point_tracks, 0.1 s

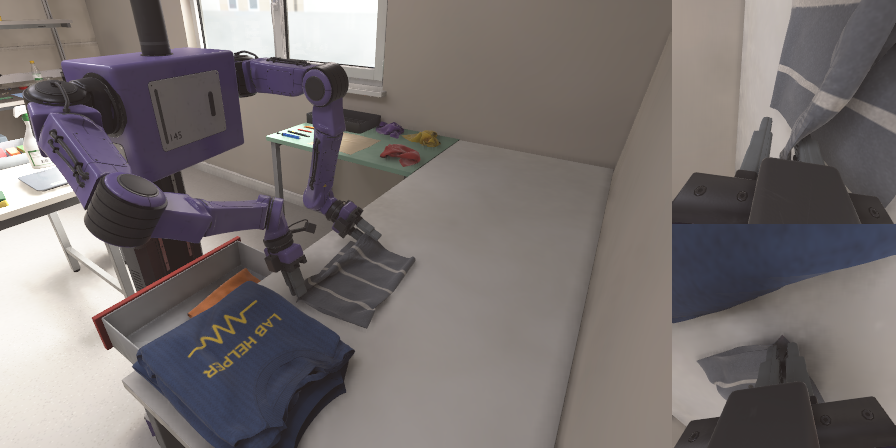R -94 163 926, 29 90 34, -68 -6 73, 10. L 108 46 1089, 78 60 -18, -37 67 65, 28. Base. Camera 1416, 0 -86 -50
0: (280.5, 246.3, 0.885)
1: (300.8, 289.9, 0.914)
2: (293.4, 287.6, 0.937)
10: (340.1, 214.2, 1.111)
11: (368.7, 244.1, 1.105)
12: (375.9, 233.5, 1.074)
base: (0.000, 0.000, 0.000)

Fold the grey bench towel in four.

0: (280.5, 246.2, 0.886)
1: (299.8, 289.5, 0.917)
2: (294.3, 287.8, 0.934)
10: (340.4, 213.3, 1.109)
11: (369.1, 243.3, 1.103)
12: (376.3, 232.7, 1.072)
